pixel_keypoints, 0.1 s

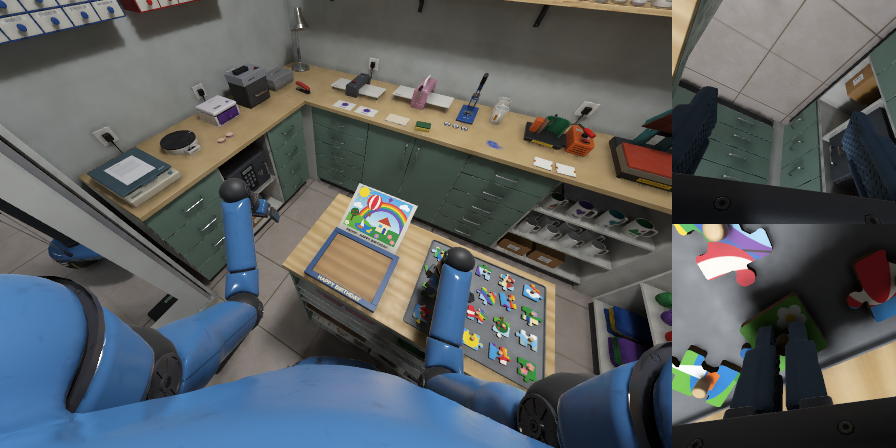R 342 233 805, 0 59 81, -73 55 -40, 10. L -270 -27 831, 4 28 96, -99 -10 7, 94. Base. Camera 822, 0 -59 -81

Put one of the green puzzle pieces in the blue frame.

R605570479594588479591593484 L414470500 B500500500
